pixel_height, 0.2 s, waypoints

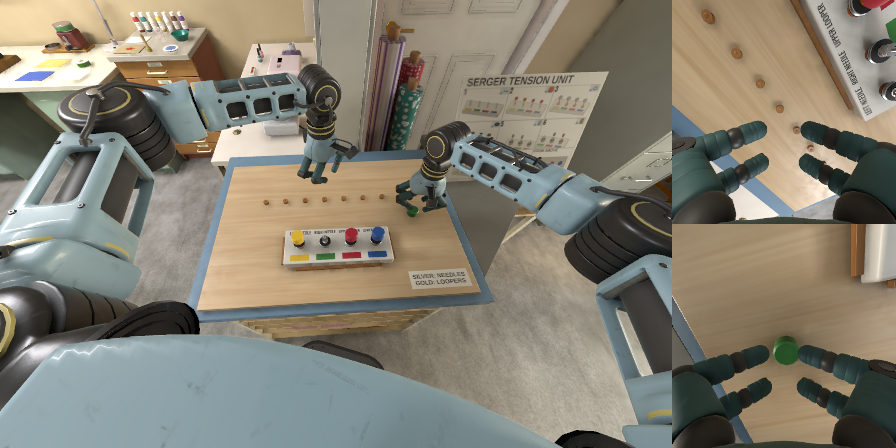R 231 516 397, 0 100 0, -99 0 14, 24, tips 19 -20 109, 19 20 109, -19 20 109, -19 -20 109. L -33 433 435, 0 100 0, -54 -1 -84, 28, tips 19 22 109, 19 -22 109, -19 -22 109, -19 23 109. Base. Head 15 57. Camera 561, 0 84 55, 100 0 0

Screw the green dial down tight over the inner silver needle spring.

R413208035500477500501t500500500i500500500m500500500r500500500 L309164128501486500501t500500500i500500500m500500500r500500500 B500500500
